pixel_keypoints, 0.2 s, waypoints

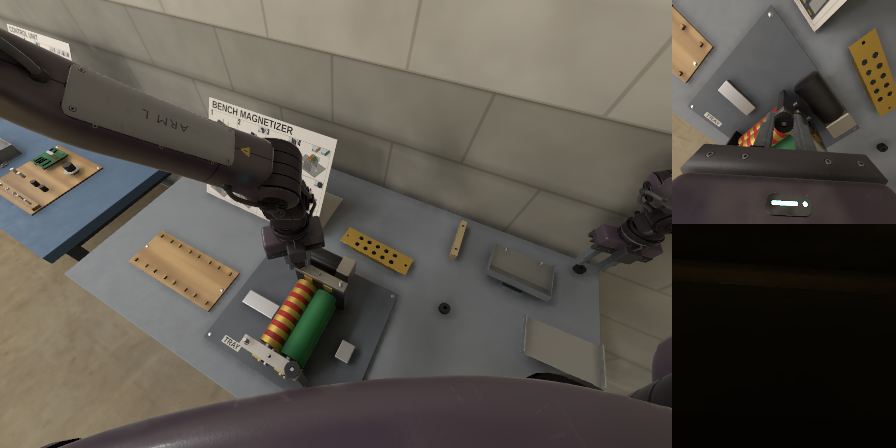R 664 100 710, 0 59 81, 94 27 -20, 39. L -81 82 601, 0 59 81, 97 -21 15, 25. Base. Camera 1511, 0 -59 -81

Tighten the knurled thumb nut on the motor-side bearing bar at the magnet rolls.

R793518500 L455508501474550503450559499 B500500500
